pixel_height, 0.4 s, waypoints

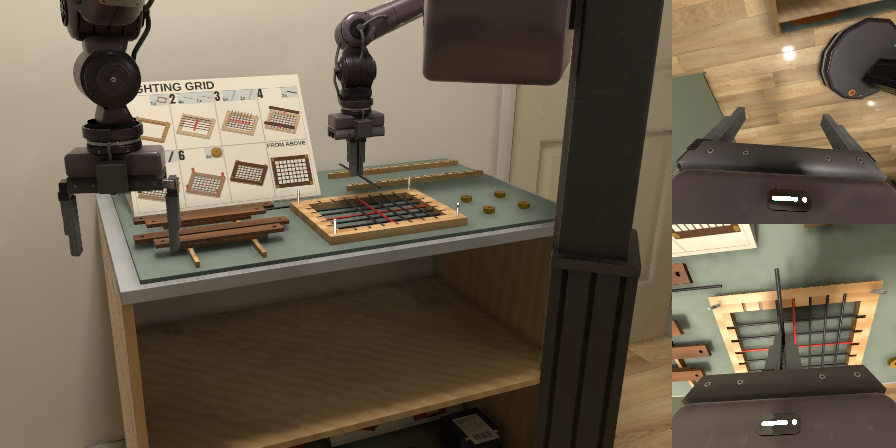R 41 362 1410, 0 100 0, 93 0 38, 4. L -268 302 808, 0 100 0, 99 0 12, 110. Base. Camera 463, 0 32 95, 100 0 0

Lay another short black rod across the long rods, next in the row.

R345184082500500500496 L125242161500500500500 B500500500
